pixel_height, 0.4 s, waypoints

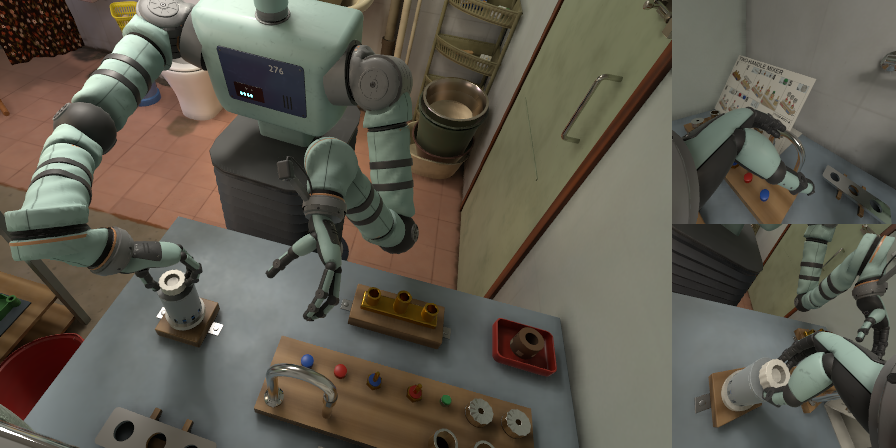R -220 544 338, 1 100 0, 92 -1 39, 36, tips 13 14 104, 18 64 106, 4 62 105. L -22 465 280, -60 57 -55, -68 0 74, 74, tips 12 4 105, 18 -82 105, 3 -83 105. Base. Camera 689, 6 75 66, 100 -9 0

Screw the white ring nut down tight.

R171279144500535501483t501512498i500492498m500496499 L290290224500500500499t500499500i500501500m500500500 B500500500
